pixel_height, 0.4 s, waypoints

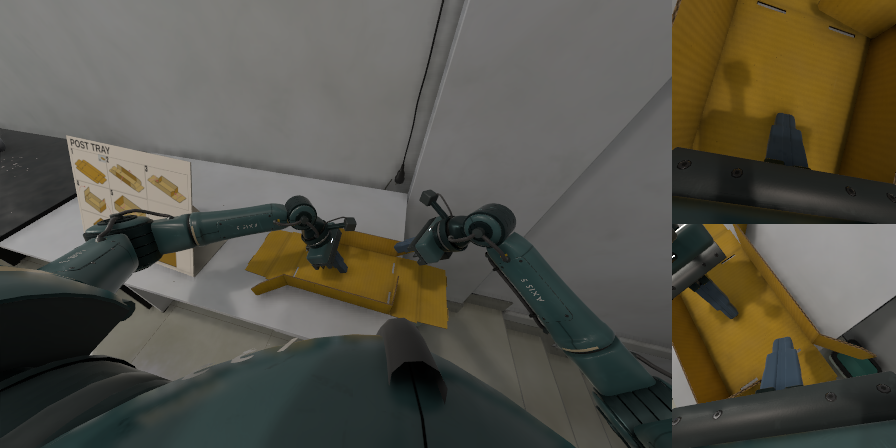R 159 437 341, -47 79 39, 64 0 76, 0. L 17 517 334, 46 88 -10, -23 1 -97, 0. Base. Camera 535, 0 72 69, 100 0 0

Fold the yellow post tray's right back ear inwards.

R410227082500511500501 L340270003499500502500 B500500500
